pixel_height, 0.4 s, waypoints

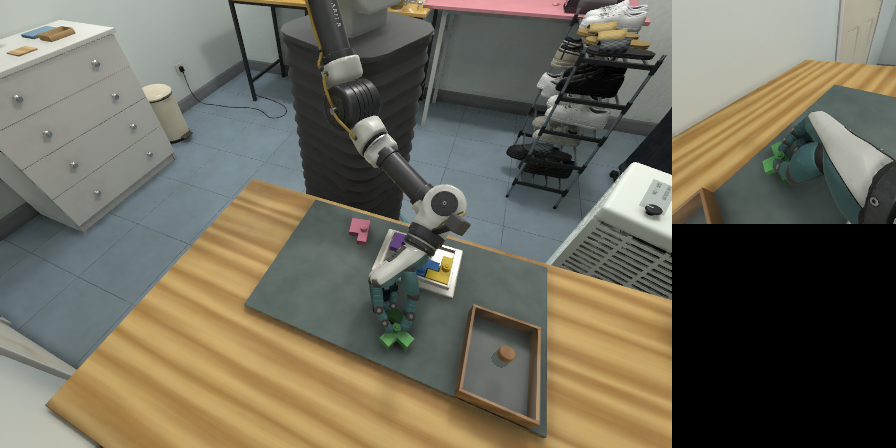R 85 522 218, 6 67 -74, -100 0 -8, 4, tips 15 33 124, 16 59 125, 7 44 70, -9 40 62, -21 39 56. Base. Camera 569, -3 76 65, 100 4 0

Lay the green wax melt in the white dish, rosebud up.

R396318068500500500497t500505499i500496499m500500499r499501499l500501499 B500500500
